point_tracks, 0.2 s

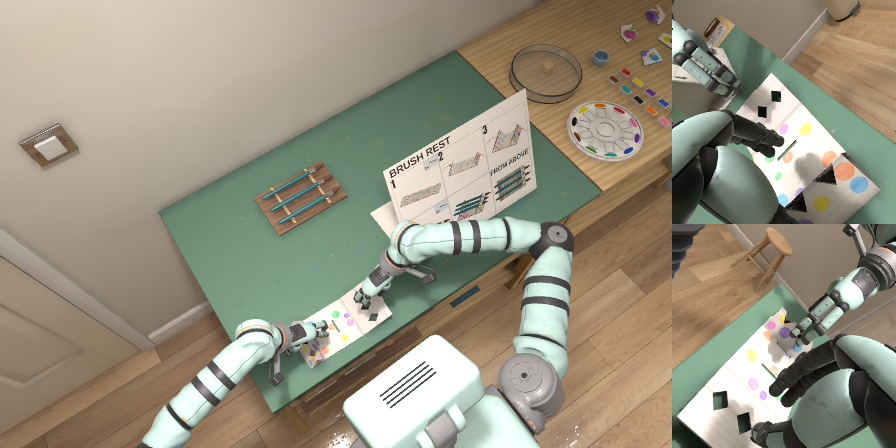R 87 172 1257, 1 46 89, -85 48 -23, 24, tips 13 20 105, 18 57 105, 4 57 105. L -67 277 1239, 4 45 89, -85 49 -21, 81, tips 12 10 103, 18 -89 104, 3 -90 105. Base. Camera 1285, -4 -45 -89
0: (375.0, 277.6, 1.150)
1: (380.0, 291.5, 1.262)
2: (364.4, 301.1, 1.252)
3: (0.013, 0.020, 0.105)
4: (0.018, 0.057, 0.105)
5: (0.004, 0.057, 0.105)
10: (301.4, 328.2, 1.132)
11: (287.4, 354.3, 1.228)
12: (324.7, 331.1, 1.249)
13: (0.012, 0.010, 0.103)
14: (0.018, -0.089, 0.104)
15: (0.003, -0.090, 0.105)
base: (0.000, 0.000, 0.000)

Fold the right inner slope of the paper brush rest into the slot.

0: (388.9, 271.0, 1.163)
1: (386.8, 289.6, 1.272)
2: (372.5, 297.6, 1.258)
3: (0.013, 0.022, 0.105)
4: (0.017, 0.057, 0.105)
10: (301.2, 325.6, 1.132)
11: (285.6, 352.7, 1.226)
12: (323.1, 329.8, 1.251)
15: (0.003, -0.090, 0.106)
